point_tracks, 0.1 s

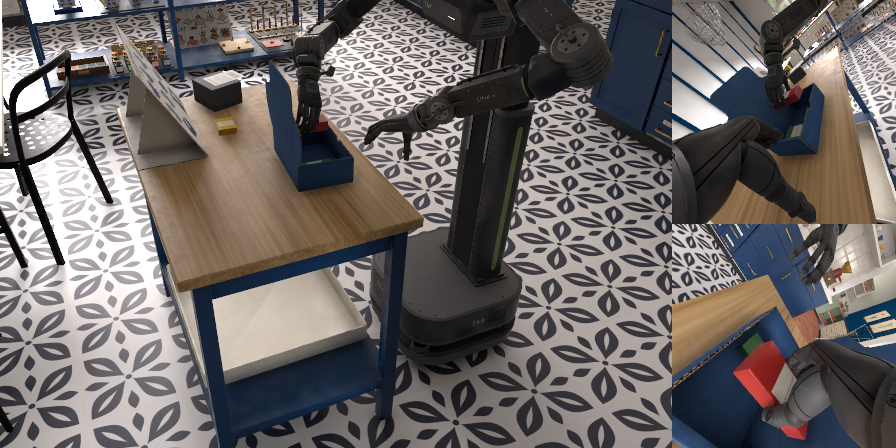R -81 -268 1671, -31 83 46, 34 55 -76, 45, tips 13 9 105, 17 67 105, 3 67 105, -10 67 102, -23 64 91. L 128 -185 1506, -21 73 66, 83 49 -28, 81, tips 13 10 103, 18 -89 104, 3 -89 105, -11 -90 102, -24 -88 86. Base. Camera 1651, 0 -81 -59
0: (318.4, 81.6, 1.616)
1: (301.4, 118.2, 1.696)
2: (308.7, 128.6, 1.646)
3: (0.013, 0.009, 0.105)
4: (0.017, 0.067, 0.105)
5: (0.003, 0.067, 0.105)
6: (-0.010, 0.067, 0.102)
7: (-0.023, 0.064, 0.091)
10: (401.7, 104.4, 1.427)
11: (405.8, 156.1, 1.492)
12: (370.4, 137.2, 1.519)
13: (0.013, 0.010, 0.103)
14: (0.018, -0.089, 0.104)
15: (0.003, -0.089, 0.105)
16: (-0.011, -0.090, 0.102)
17: (-0.024, -0.088, 0.086)
base: (0.000, 0.000, 0.000)

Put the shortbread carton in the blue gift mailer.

0: (318.4, 83.3, 1.618)
1: (302.3, 121.0, 1.693)
2: (307.9, 129.0, 1.654)
3: (0.012, 0.027, 0.102)
4: (0.017, 0.058, 0.104)
5: (0.004, 0.063, 0.104)
6: (-0.010, 0.064, 0.101)
7: (-0.023, 0.063, 0.091)
10: (401.6, 104.5, 1.427)
11: (405.7, 156.1, 1.492)
12: (370.3, 137.3, 1.519)
